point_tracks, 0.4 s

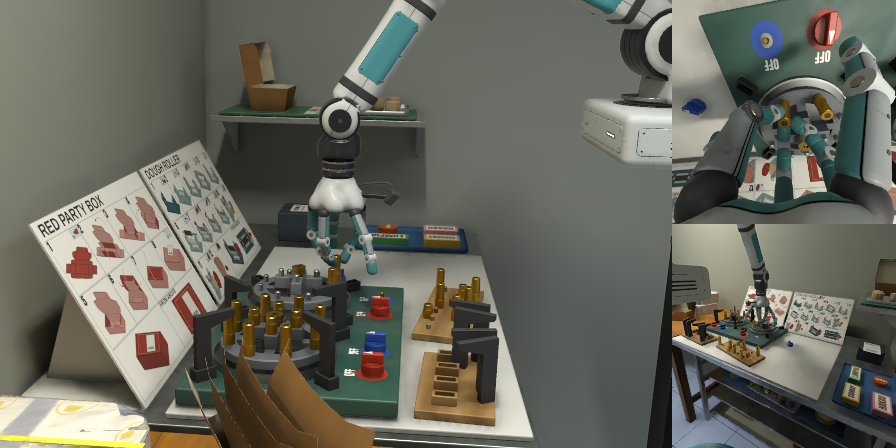R 1 59 1456, -2 97 24, -92 7 -37, 11, tips 0 -13 147, 90 -29 145, 8 12 147, -8 11 147, -89 -29 145. Base. Camera 525, 2 -97 -24
0: (336.9, 191.0, 1.428)
1: (343.6, 254.7, 1.462)
2: (327.7, 256.2, 1.450)
3: (0.000, -0.013, 0.147)
4: (0.090, -0.029, 0.145)
5: (0.008, 0.012, 0.147)
6: (-0.008, 0.011, 0.147)
7: (-0.089, -0.029, 0.145)
base: (0.000, 0.000, 0.000)

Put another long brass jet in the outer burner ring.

0: (337.0, 196.1, 1.430)
1: (340.8, 259.9, 1.462)
2: (330.7, 260.9, 1.454)
3: (0.000, -0.011, 0.146)
4: (0.089, -0.029, 0.145)
5: (0.007, 0.010, 0.146)
6: (-0.007, 0.010, 0.146)
